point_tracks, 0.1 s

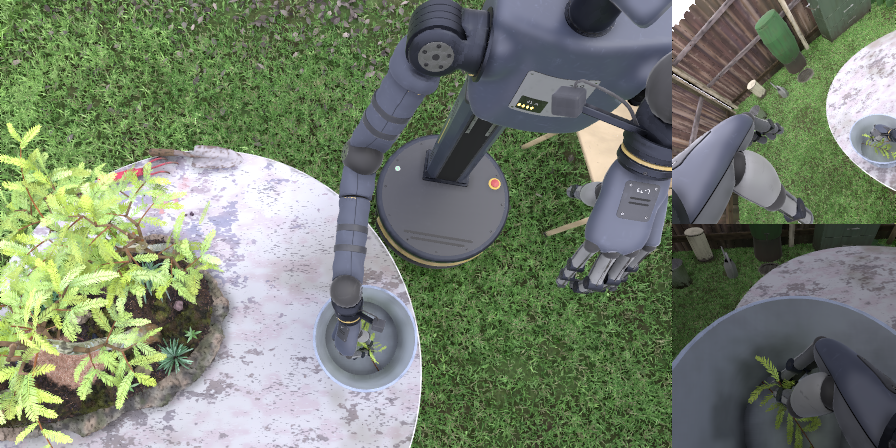R 81 311 1239, 54 35 76, -55 84 0, 0, tips 15 43 123, 23 48 125, 6 51 126, -10 43 56, -22 42 50. L 297 15 622, 1 23 97, 17 -96 22, 96, tips 15 12 123, 21 -106 124, 4 -106 125, -13 -107 122, -28 -104 102. Camera 1429, -1 -22 -97
0: (341.9, 338.9, 1.148)
1: (369.7, 343.8, 1.239)
2: (365.3, 350.5, 1.239)
3: (0.015, 0.043, 0.123)
4: (0.023, 0.048, 0.125)
5: (0.006, 0.051, 0.126)
6: (-0.010, 0.043, 0.056)
7: (-0.022, 0.042, 0.050)
10: (624.5, 211.0, 0.506)
11: (573.9, 191.1, 0.635)
12: (568.0, 280.1, 0.610)
13: (0.015, 0.012, 0.123)
14: (0.021, -0.106, 0.124)
15: (0.004, -0.106, 0.125)
16: (-0.013, -0.107, 0.122)
17: (-0.028, -0.104, 0.102)

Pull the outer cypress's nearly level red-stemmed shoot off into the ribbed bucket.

0: (341.8, 339.2, 1.149)
1: (369.5, 344.1, 1.241)
2: (365.1, 350.8, 1.241)
3: (0.027, 0.070, 0.109)
4: (0.017, 0.027, 0.113)
5: (0.004, 0.032, 0.113)
7: (-0.021, 0.042, 0.051)
10: (624.7, 210.9, 0.505)
11: (574.1, 191.0, 0.635)
12: (568.2, 280.1, 0.610)
